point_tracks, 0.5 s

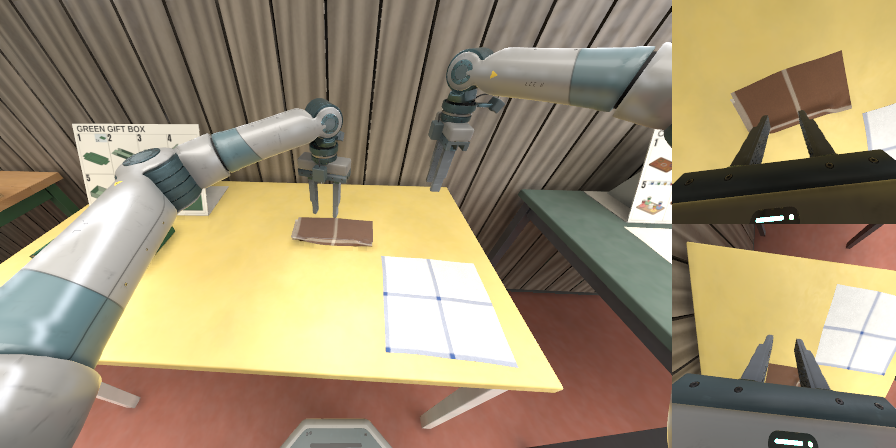R 270 -116 622, 0 75 66, -8 66 -75, 38. L -31 -40 667, -1 75 67, 96 20 -21, 51. Base. Head 0 41. Camera 508, 0 -75 -66
0: (446.8, 138.1, 0.542)
1: (429.9, 176.0, 0.643)
2: (435.1, 187.0, 0.600)
10: (323.6, 173.6, 0.587)
11: (335.9, 211.8, 0.660)
12: (313.4, 207.4, 0.674)
base: (0.000, 0.000, 0.000)
head: (-0.002, 0.722)

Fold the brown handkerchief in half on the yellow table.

0: (446.8, 138.1, 0.542)
1: (430.1, 176.0, 0.643)
2: (435.2, 187.0, 0.600)
10: (330.8, 176.4, 0.602)
11: (342.8, 211.8, 0.680)
12: (319.7, 210.5, 0.684)
head: (-0.005, 0.722)
